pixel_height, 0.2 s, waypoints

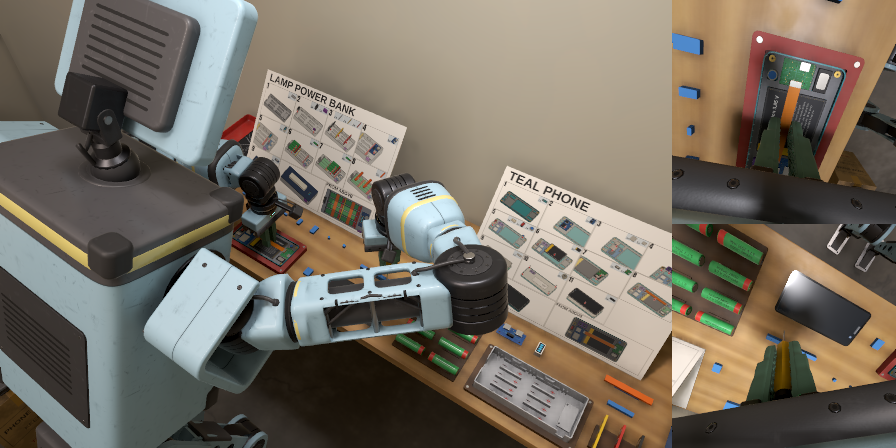R 101 936 724, 0 100 1, -100 0 -8, 13. L -176 1047 888, 0 100 0, -58 0 -81, 10. Base. Camera 1075, -1 75 67, 100 1 0

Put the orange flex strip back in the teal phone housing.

R387263138500500500487 L268238027500500500504 B500500500
